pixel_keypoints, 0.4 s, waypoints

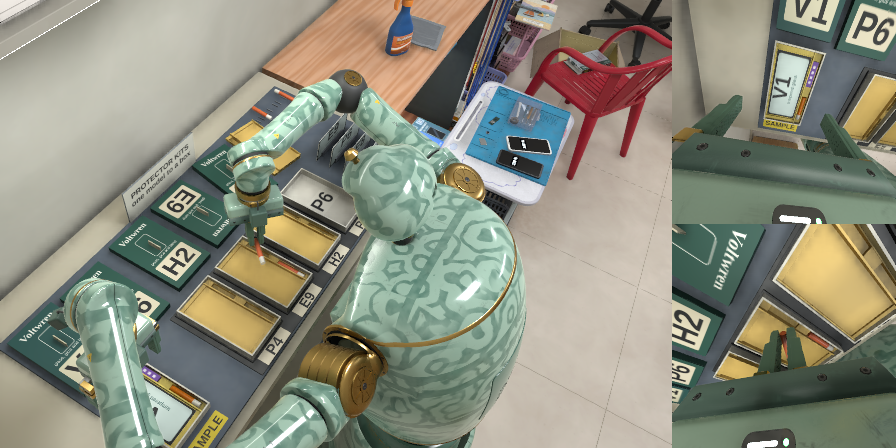R -171 30 1233, -6 71 71, 93 -21 29, 9. L -335 244 939, -10 62 78, 50 -64 58, 110. Base. Camera 1898, 11 -61 -78

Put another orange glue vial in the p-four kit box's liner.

R408508455410572459418563461 L279671500 B500500500
